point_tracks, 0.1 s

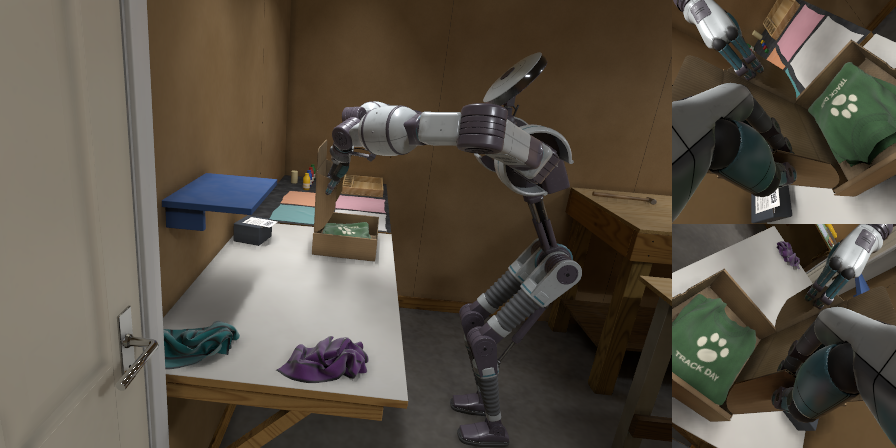R 1 -210 1921, -40 86 32, -6 32 -95, 0, tips 22 47 153, 29 66 154, 6 66 154. L -23 -125 1674, -41 86 31, -7 31 -95, 0, tips 22 -47 153, 30 -64 154, 6 -68 153. Base. Camera 1509, 7 -95 -32
0: (347.2, 144.7, 1.883)
1: (335.3, 171.1, 1.931)
2: (335.0, 172.1, 1.912)
3: (0.022, 0.047, 0.153)
4: (0.029, 0.066, 0.154)
5: (0.006, 0.066, 0.154)
10: (342.7, 157.4, 1.636)
11: (328.4, 188.5, 1.665)
12: (328.8, 187.1, 1.684)
13: (0.022, -0.047, 0.153)
14: (0.030, -0.064, 0.154)
15: (0.006, -0.068, 0.153)
base: (0.000, 0.000, 0.000)

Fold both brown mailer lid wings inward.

0: (347.1, 145.2, 1.872)
1: (335.5, 171.5, 1.924)
2: (334.6, 172.5, 1.905)
3: (0.021, 0.059, 0.148)
4: (0.029, 0.061, 0.152)
5: (0.006, 0.064, 0.153)
10: (343.0, 156.6, 1.648)
11: (328.9, 187.8, 1.672)
12: (328.7, 186.3, 1.691)
13: (0.023, -0.061, 0.148)
14: (0.030, -0.058, 0.151)
15: (0.006, -0.067, 0.153)
